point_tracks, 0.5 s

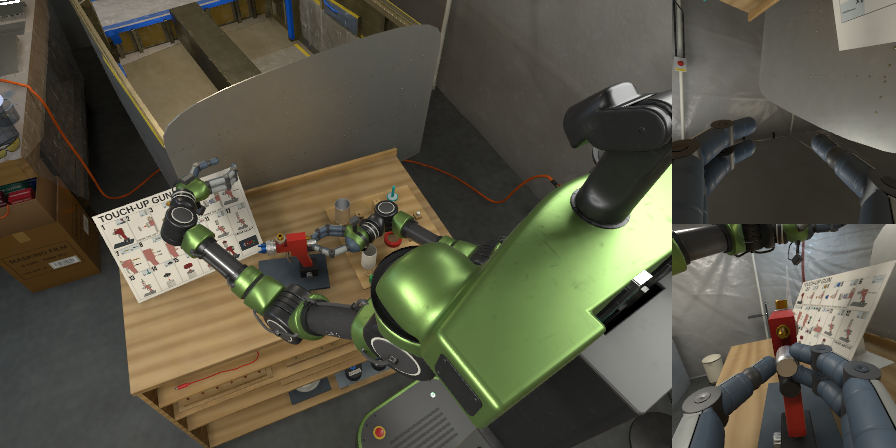R -57 55 1243, -99 11 -8, -14 -76 64, 11, tips 0 -14 145, 12 13 146, -12 14 146. L -307 -157 1160, 55 -59 59, -84 -40 37, 51, tips 0 34 145, 12 -33 146, -12 -34 146. Base. Camera 2066, -1 -61 -79
0: (355.9, 237.0, 1.253)
1: (316.0, 246.0, 1.233)
2: (314.9, 237.7, 1.253)
3: (0.000, -0.014, 0.145)
4: (0.012, 0.013, 0.146)
5: (-0.012, 0.014, 0.146)
10: (189.6, 189.4, 1.090)
11: (213.1, 160.8, 1.173)
12: (232.2, 169.9, 1.147)
13: (0.000, 0.034, 0.145)
14: (0.012, -0.033, 0.146)
15: (-0.012, -0.034, 0.146)
base: (0.000, 0.000, 0.000)

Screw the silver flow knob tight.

0: (356.3, 237.4, 1.253)
1: (316.6, 248.8, 1.242)
2: (315.1, 235.0, 1.246)
3: (0.000, -0.019, 0.145)
4: (0.012, 0.019, 0.147)
5: (-0.012, 0.019, 0.147)
10: (189.6, 189.3, 1.090)
11: (213.1, 160.7, 1.174)
12: (232.2, 169.8, 1.147)
14: (0.012, -0.034, 0.146)
15: (-0.012, -0.033, 0.146)
